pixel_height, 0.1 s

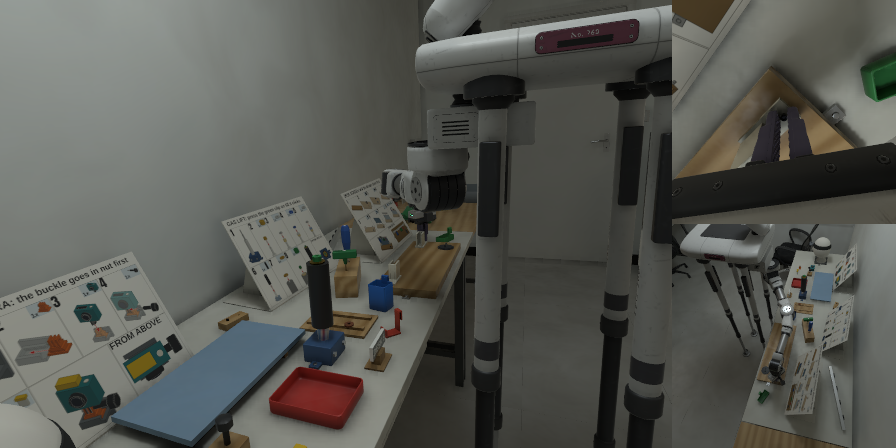R 319 472 1655, 0 100 0, 84 0 54, 11. Base. Camera 517, -2 23 97, 100 7 0

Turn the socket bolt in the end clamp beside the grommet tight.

R422237045500448500500
